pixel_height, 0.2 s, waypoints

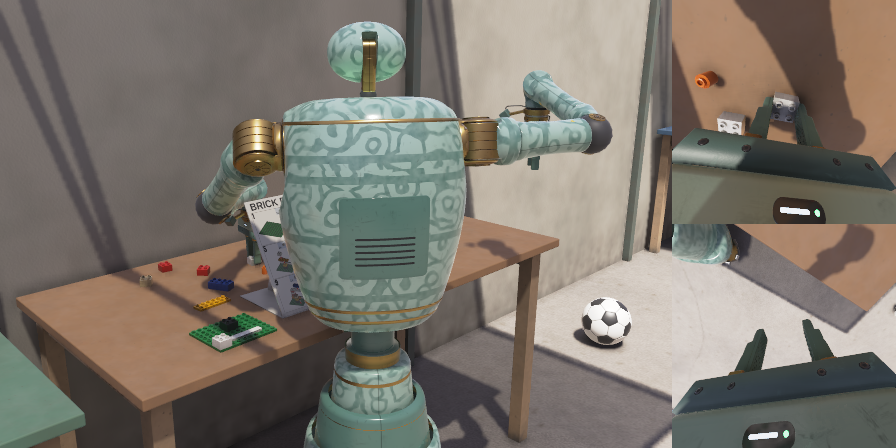R 546 381 1906, 0 100 -1, 11 1 99, 50. L -253 673 1972, -1 100 -1, -56 0 83, 31. Base. Camera 692, 0 28 96, 100 1 0

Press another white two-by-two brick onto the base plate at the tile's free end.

L253257019500500500491
